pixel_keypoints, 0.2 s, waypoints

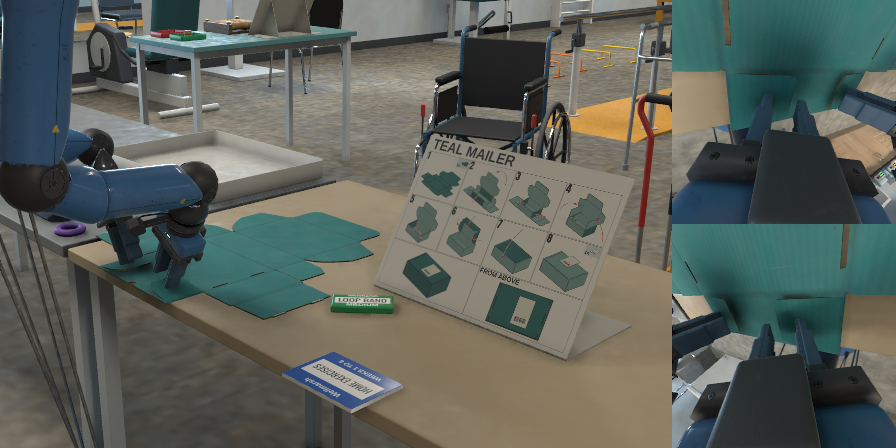R -310 90 1667, -33 71 62, 59 67 -45, 30. L -398 60 1759, 33 94 -7, 58 -26 -77, 29. Base. Camera 639, 0 -95 -31

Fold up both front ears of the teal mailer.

R344482497325543496340571493 L276440494299525496287532499 B500500500
